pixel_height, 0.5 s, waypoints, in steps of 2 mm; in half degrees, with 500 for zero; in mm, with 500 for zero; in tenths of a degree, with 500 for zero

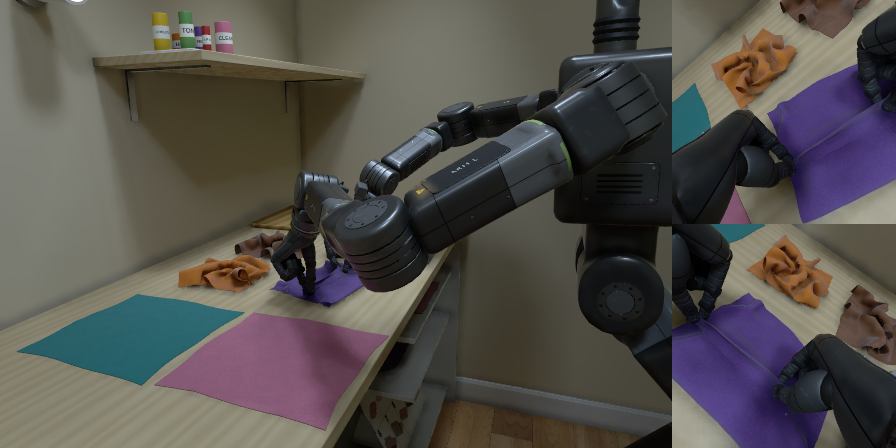R 9 370 1083, 9 97 -25, -95 16 28, 0, tips 15 42 124, 16 56 125, 6 45 63, -10 43 56, -22 42 51. L -67 362 955, 25 97 0, 81 -21 -55, 0, tips 15 -40 125, 16 -53 126, 7 -45 63, -10 -43 56, -22 -42 51. Base. Camera 1191, 0 24 97, 100 2 0

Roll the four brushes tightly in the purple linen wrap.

R342267411498499495501t502521491i503482492m500500500r499500500l500500500 L304288410497501495501t502476490i504523490m500500500r500500500l500500500 B500500500
